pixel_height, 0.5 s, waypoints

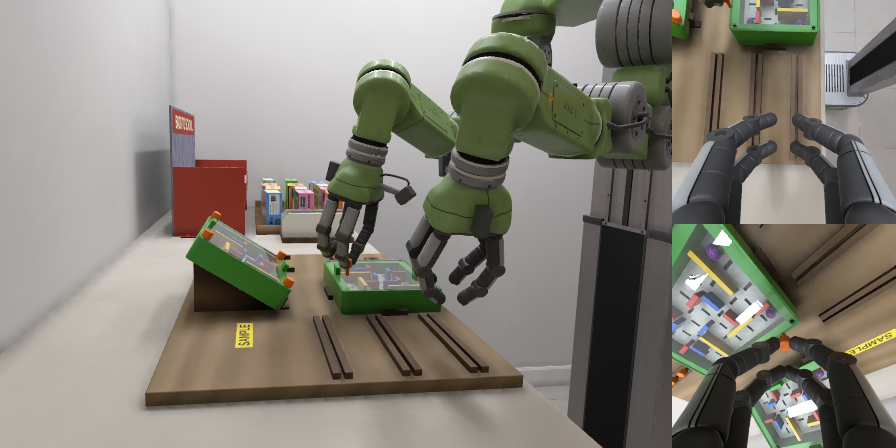R 9 171 842, -23 97 13, -47 1 -88, 8, tips 18 -11 147, 18 13 147, -18 5 145, -18 -5 146. L 140 169 653, -7 91 42, 99 1 15, 16, tips 18 16 146, 18 -16 146, -18 -16 146, -18 15 147. Base. Camera 277, 0 15 99, 100 -2 0

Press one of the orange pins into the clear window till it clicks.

R338261094499495500492t500518491i500473486m500479488r500521488 L447283108500500500499t500500500i500500500m500500500r500500500 B500500500
